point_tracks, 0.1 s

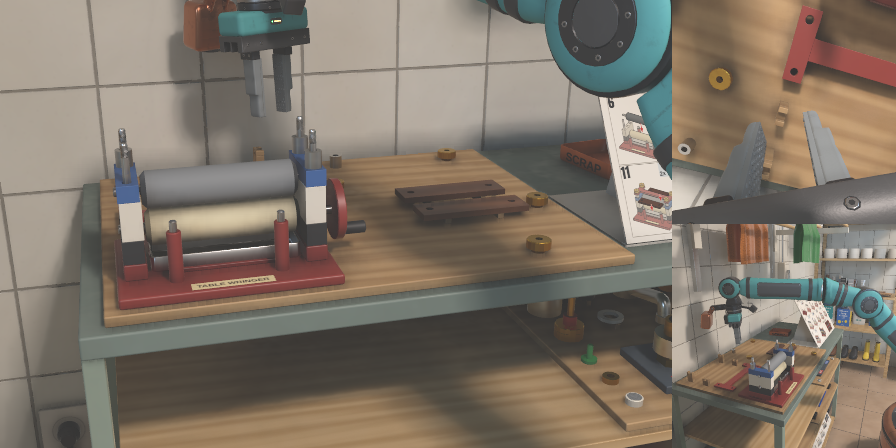R -85 -155 1128, 6 95 29, -72 25 -65, 32. Camera 1149, -1 -94 -35
0: (262.0, 8.9, 1.093)
1: (285.1, 100.8, 1.145)
2: (254.2, 107.1, 1.111)

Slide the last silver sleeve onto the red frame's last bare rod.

0: (269.2, 9.7, 1.108)
1: (290.2, 99.4, 1.165)
2: (266.5, 106.8, 1.124)
